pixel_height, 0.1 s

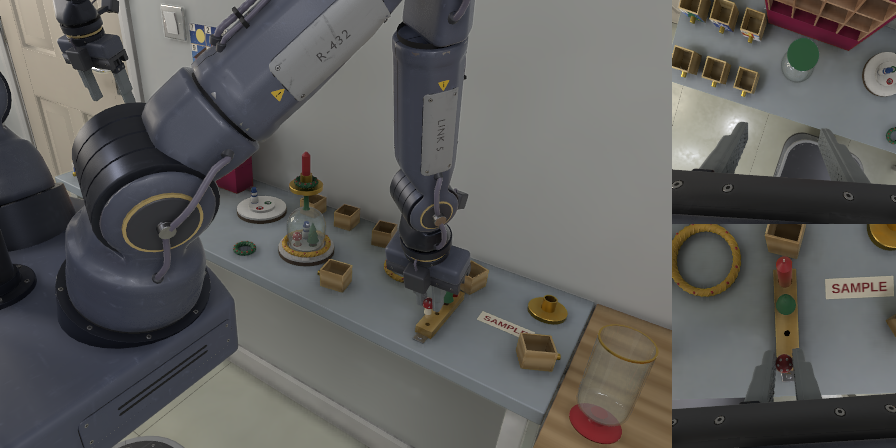R 159 496 639, 19 94 28, 84 0 -55, 17. L -431 297 1004, 10 96 25, 92 0 -38, 72. Base. Camera 556, 1 50 87, 100 -3 0

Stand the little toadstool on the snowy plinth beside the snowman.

R420273087500495500496 L111095259 B500500500
